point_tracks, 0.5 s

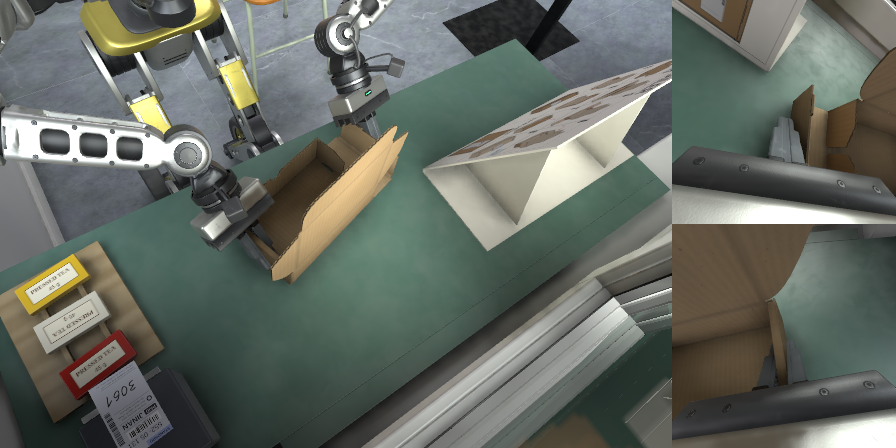R -109 54 672, 44 74 51, -64 66 -39, 9. L 77 -139 787, 37 83 43, -60 56 -57, 0. Base. Camera 663, 11 -42 -90
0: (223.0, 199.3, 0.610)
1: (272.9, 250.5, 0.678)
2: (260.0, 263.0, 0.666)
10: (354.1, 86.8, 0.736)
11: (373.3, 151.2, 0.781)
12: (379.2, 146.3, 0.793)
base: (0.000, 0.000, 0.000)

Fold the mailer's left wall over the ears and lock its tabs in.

0: (223.9, 200.9, 0.617)
1: (272.3, 253.4, 0.681)
2: (263.6, 262.0, 0.673)
10: (353.3, 83.0, 0.717)
11: (369.4, 151.9, 0.755)
12: (379.7, 143.7, 0.777)
base: (0.000, 0.000, -0.001)
